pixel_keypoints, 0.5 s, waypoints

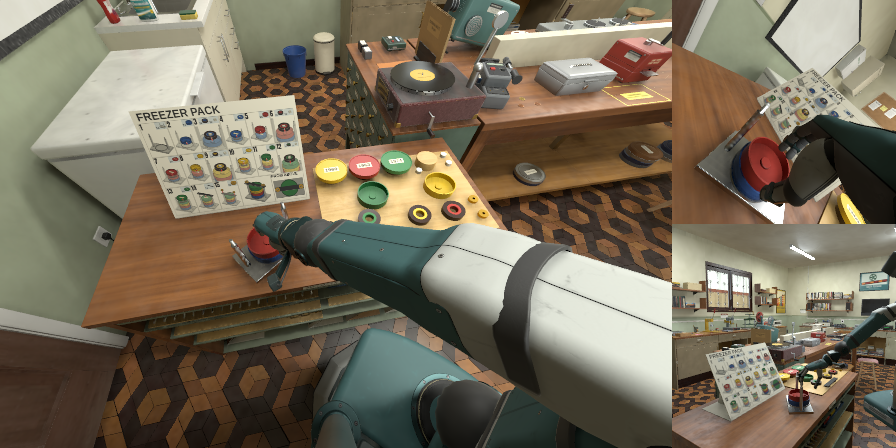R -152 41 571, -17 40 90, -69 -70 18, 53, tips 15 13 125, 21 82 126, 4 79 126. Base. Head 30 56. Camera 1421, 0 -56 -83

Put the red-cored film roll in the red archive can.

R443432404458502414435456433t500490499i500508500m500511500 B500500500
